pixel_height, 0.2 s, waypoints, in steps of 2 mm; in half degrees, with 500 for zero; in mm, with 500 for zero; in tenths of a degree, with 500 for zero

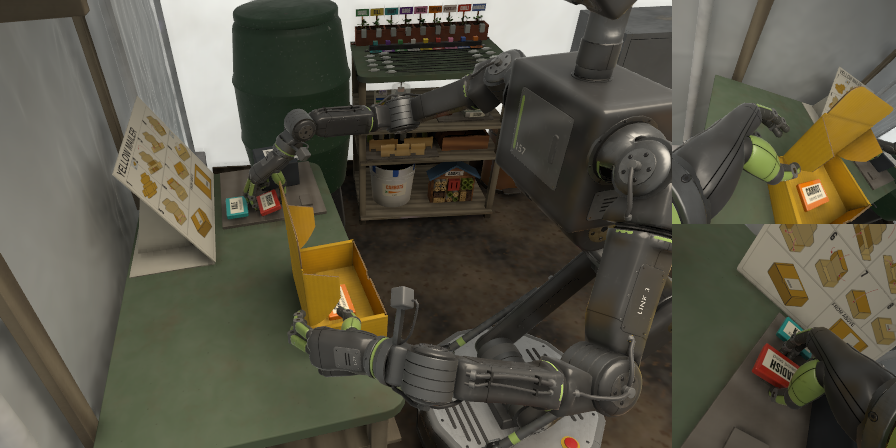R -203 698 1056, -1 100 -1, -95 -1 -30, 48, tips 15 16 124, 24 79 125, 6 79 125, -10 42 58, -21 41 53. L -43 586 544, -22 37 90, 97 0 23, 50, tips 15 -14 125, 24 -79 125, 7 -79 125, -10 -40 66, -21 -39 60. Base. Camera 1504, -2 59 81, 100 3 0

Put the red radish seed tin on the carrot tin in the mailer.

R267196410500500500471t501519497i499490499m500490498r500501498l500501498 L321316458500500500499t500500500i500500501m500500499r500500499l500500500 B500499500
